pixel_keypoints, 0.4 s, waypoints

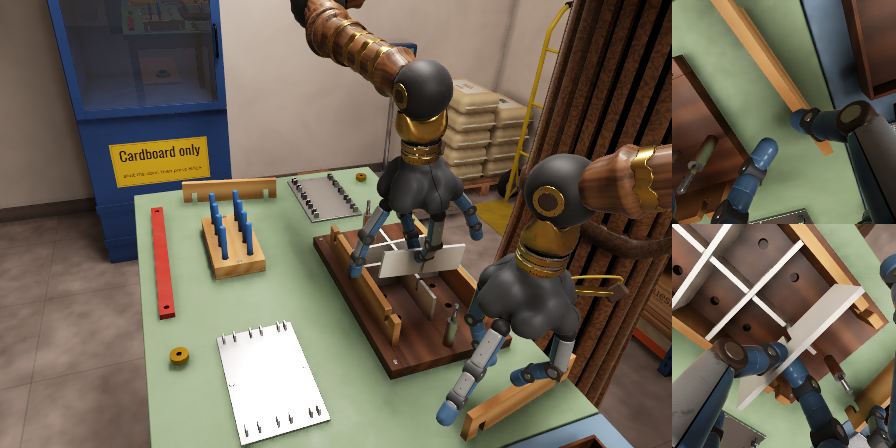R 139 45 848, 7 82 57, 35 52 -78, 0, tips 0 -9 177, 116 0 177, 0 10 178, -115 0 177. L 239 200 703, -5 84 54, 68 42 -60, 24, tips 0 22 178, 146 0 157, 0 -22 178, -144 0 159. Base. Camera 1475, 5 -84 -53

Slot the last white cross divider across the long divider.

R580457508577540506583550506t500528478i500500500m500459464r500500500 L688613500679722502654697498i499500500m500500500r498500499 B500500500
